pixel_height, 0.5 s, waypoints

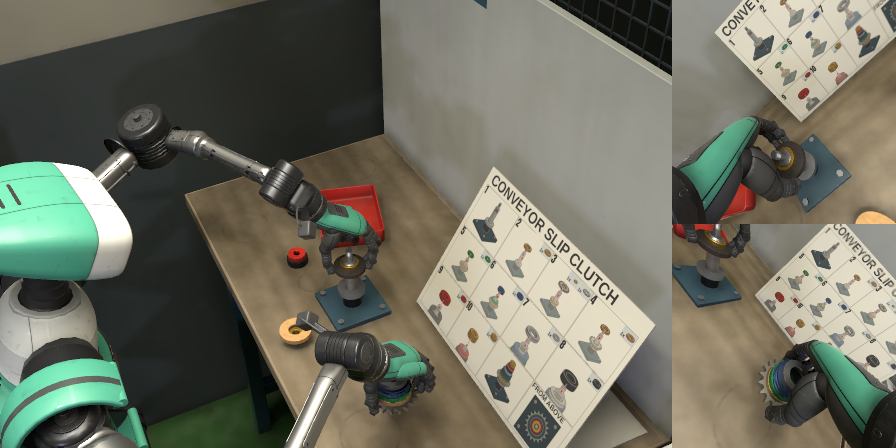R 23 1045 849, 0 100 0, 72 0 69, 70, tips 15 6 125, 21 91 125, 3 91 126, -12 84 122, -28 86 109. L -40 1011 1120, -1 100 0, -97 -1 -25, 53, tips 15 -12 124, 24 -80 125, 6 -80 125, -10 -43 57, -22 -42 52. Base. Camera 1117, -4 63 77, 100 6 0

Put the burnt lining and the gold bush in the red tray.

R391390074500500500485t502536494i499477499m501487498r500500500 L346227160500489500485t501486498i499508499m500507499r500500500l500500499 B500500500
